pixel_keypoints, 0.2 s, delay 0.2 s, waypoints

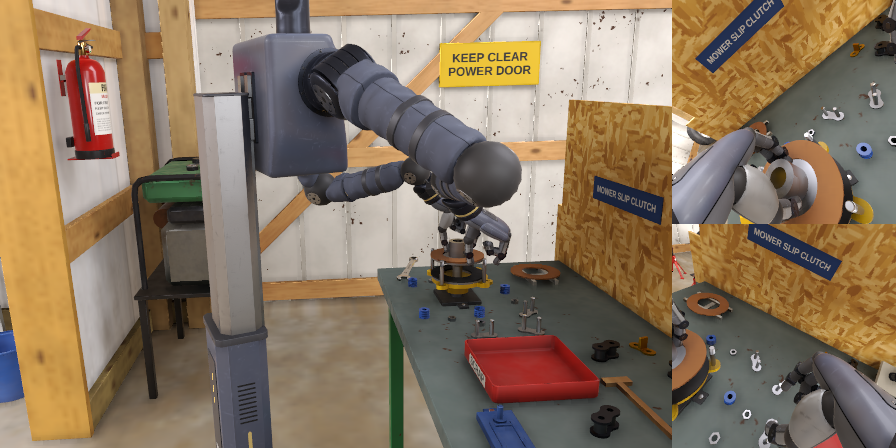R 320 77 1262, -3 88 48, 100 -1 8, 26, tips 15 18 125, 15 75 125, 6 43 74, -10 40 66, -21 40 59. L 306 57 1465, 3 97 23, -100 4 -5, 37, tips 14 -20 124, 25 -72 126, 6 -73 125, -10 -42 57, -22 -42 51. Base. Camera 553, -3 -97 -24

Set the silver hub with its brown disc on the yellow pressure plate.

R654478500634552499657551500t500500500i500500500m500500500r500500500l500500500 L621445495612516495628515495t503470491i498516496m500515494r500500500l500500500 B500500500
